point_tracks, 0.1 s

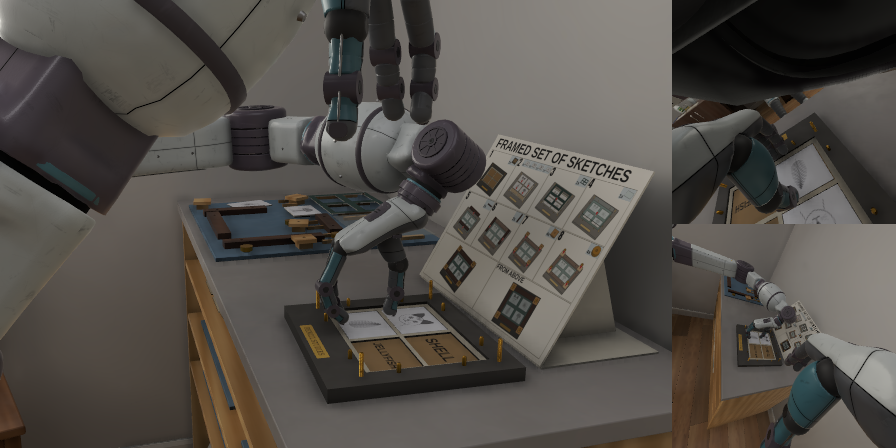R 31 -90 561, 0 97 24, 38 -22 90, 119, tips 21 -14 152, 30 130 154, 6 130 155. L 43 121 1082, 0 97 23, 97 -6 24, 57, tips 21 -19 153, 30 -97 155, 6 -97 154. Base. Camera 427, 0 -97 -24
0: (378.4, -59.0, 0.532)
1: (342.2, 114.9, 0.499)
2: (402.0, 100.1, 0.624)
3: (0.021, -0.014, 0.152)
4: (0.030, 0.130, 0.154)
5: (0.006, 0.130, 0.155)
10: (364.7, 226.0, 1.054)
11: (388.4, 302.3, 1.091)
12: (338.6, 306.6, 1.073)
13: (0.021, -0.019, 0.153)
14: (0.030, -0.097, 0.155)
15: (0.006, -0.097, 0.154)
base: (0.000, 0.000, 0.000)

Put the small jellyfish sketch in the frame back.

0: (377.4, -59.6, 0.532)
1: (341.2, 114.4, 0.499)
2: (401.2, 99.6, 0.624)
10: (361.5, 198.1, 1.069)
11: (384.6, 273.5, 1.110)
12: (336.0, 278.8, 1.084)
13: (0.021, -0.018, 0.153)
